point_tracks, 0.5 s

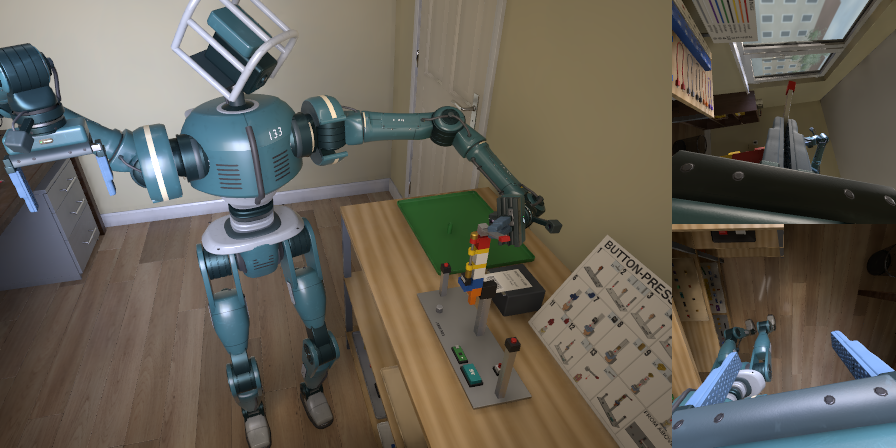R -444 -49 766, 4 83 56, -92 25 -30, 110. L 336 16 964, -65 26 -72, -12 -96 -23, 4. Base. Camera 916, -4 -83 -56
0: (43.4, 126.5, 0.699)
1: (112.7, 185.5, 0.786)
2: (28.0, 202.9, 0.746)
10: (514.1, 216.7, 1.050)
11: (493.3, 225.2, 0.961)
12: (493.8, 235.9, 0.967)
base: (0.000, 0.000, 0.000)

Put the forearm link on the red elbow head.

10: (513.2, 222.2, 1.059)
11: (492.1, 232.1, 0.972)
12: (492.7, 241.3, 0.976)
